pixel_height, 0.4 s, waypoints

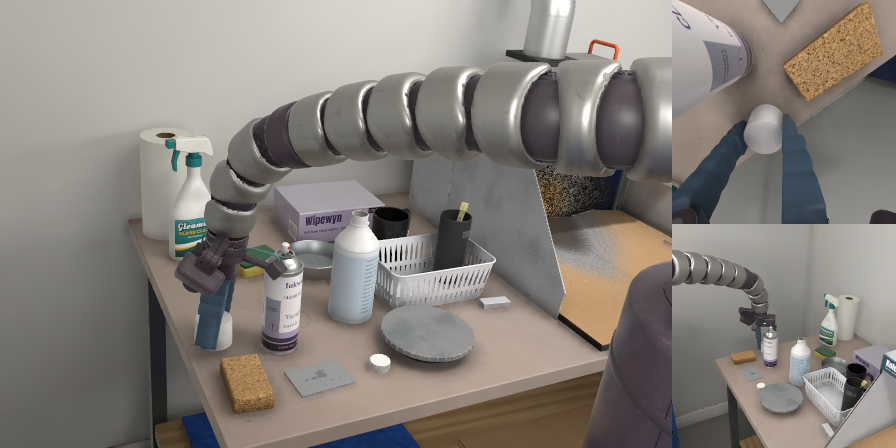R -161 677 979, -15 99 2, -12 1 -99, 57. Camera 710, 4 41 91, 100 -9 0

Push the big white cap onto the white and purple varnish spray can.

R208298111500501500496
